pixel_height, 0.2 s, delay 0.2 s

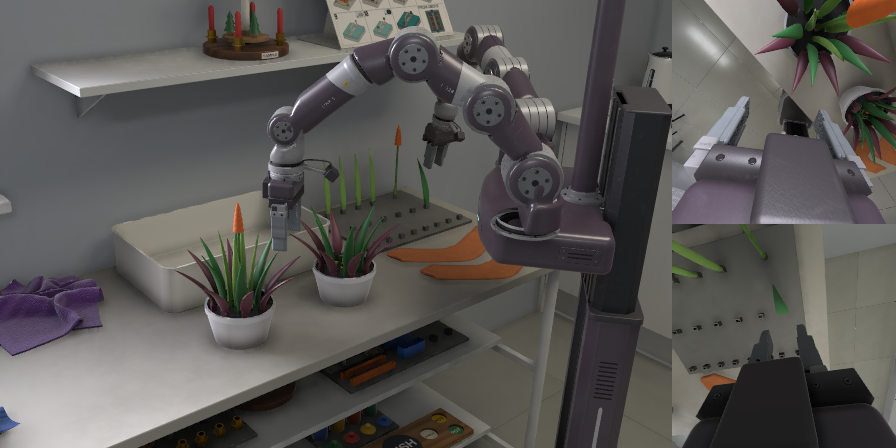R 314 757 2303, -13 98 16, 78 0 62, 36. L -83 638 1460, 0 100 0, 20 0 98, 94. Base. Camera 922, 1 39 92, 100 -2 0

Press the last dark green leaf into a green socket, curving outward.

R426179103501500501500 L286233284500500500500 B500500500
